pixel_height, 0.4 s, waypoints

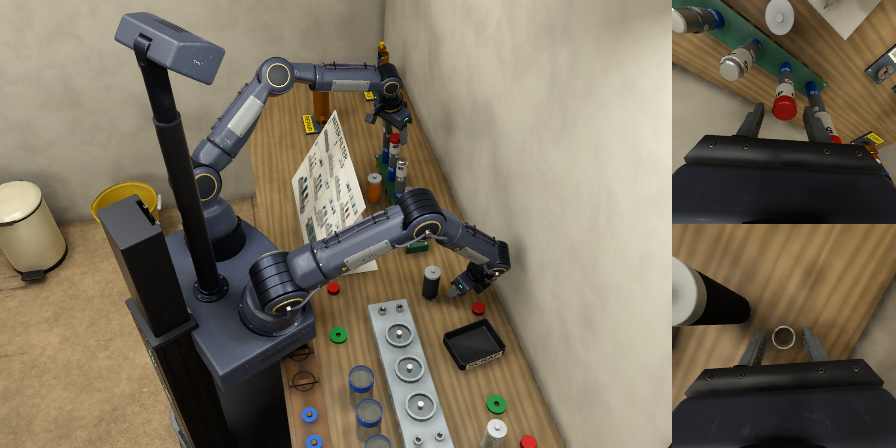R 313 1396 1059, -24 93 29, 76 0 65, 52. L 159 1210 1496, 16 98 13, -64 0 77, 56. Base. Camera 1416, -1 73 68, 100 2 0

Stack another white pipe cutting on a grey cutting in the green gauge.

R458287020500500500460 L395135205500499500501 B501500500
